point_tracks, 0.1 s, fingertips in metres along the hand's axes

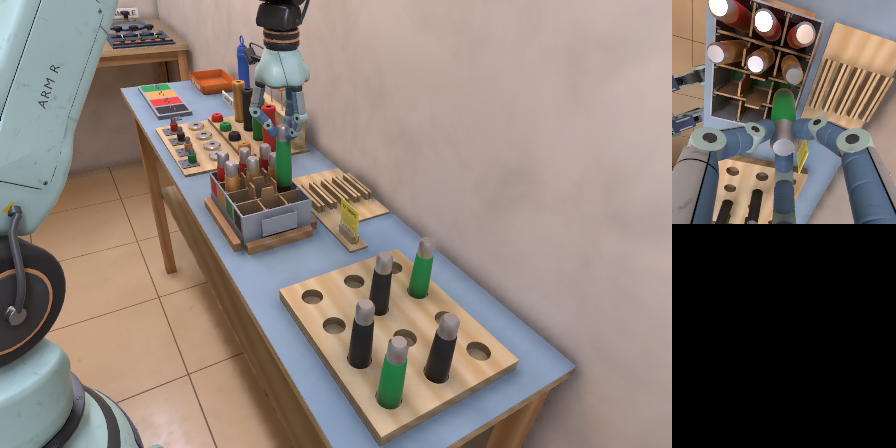R -98 -174 855, -5 82 57, 96 -11 25, 18, tips 0 -17 145, 15 8 146, -15 9 146. Base. Camera 518, 5 -82 -57
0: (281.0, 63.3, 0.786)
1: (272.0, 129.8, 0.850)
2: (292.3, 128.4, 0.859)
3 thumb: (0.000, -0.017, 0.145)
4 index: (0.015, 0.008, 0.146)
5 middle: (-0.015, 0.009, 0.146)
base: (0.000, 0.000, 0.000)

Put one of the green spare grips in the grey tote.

0: (281.4, 88.2, 0.811)
1: (276.5, 150.7, 0.876)
2: (288.7, 149.8, 0.882)
3 thumb: (0.000, 0.000, 0.136)
4 index: (-0.007, -0.006, 0.132)
5 middle: (0.008, -0.003, 0.132)
